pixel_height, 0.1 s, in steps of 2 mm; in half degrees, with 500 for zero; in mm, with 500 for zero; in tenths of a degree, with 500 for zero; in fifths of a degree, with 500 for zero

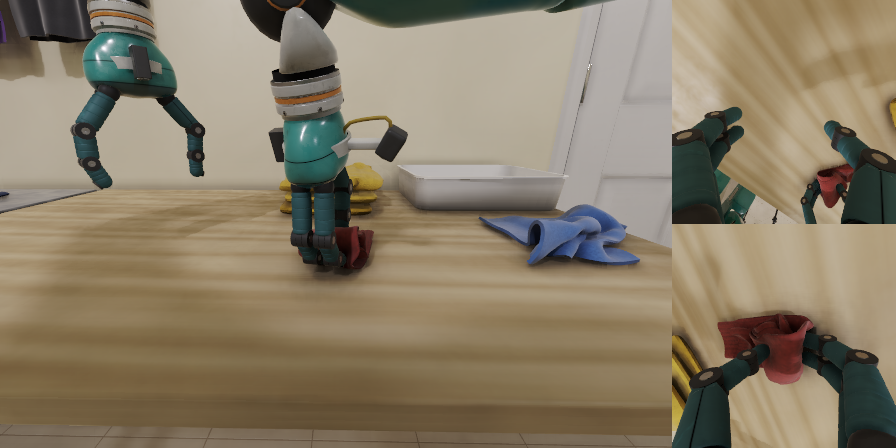R -1 119 318, 15 95 29, -29 32 -90, 33, tips 0 -24 144, 12 25 146, -12 26 145. L -237 43 376, 1 100 0, 69 -1 72, 91, tips 0 54 146, 12 -54 147, -12 -54 147. Base. Head 0 17. Camera 926, 0 30 96, 100 0 0

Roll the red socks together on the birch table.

R335239403499500500507t500496501i500502501m500502501 L152168442500500500501t500500500i500500500m500500500 B500500500
